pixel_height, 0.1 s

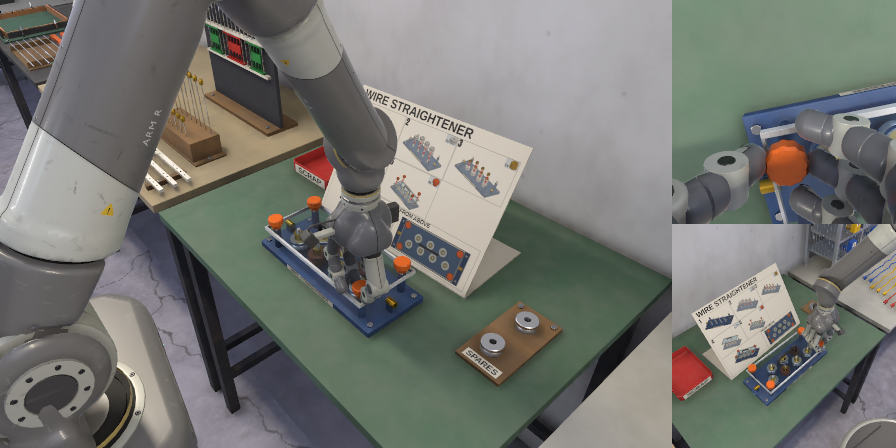R 21 634 670, 0 100 0, -40 0 91, 26, tips 0 -24 176, 30 16 176, 0 26 178, -30 16 176. Base. Camera 725, -2 60 80, 100 4 0

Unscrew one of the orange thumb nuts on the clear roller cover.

R360283091500442500485t500513495i500500500m500488497r500500500 B500500500
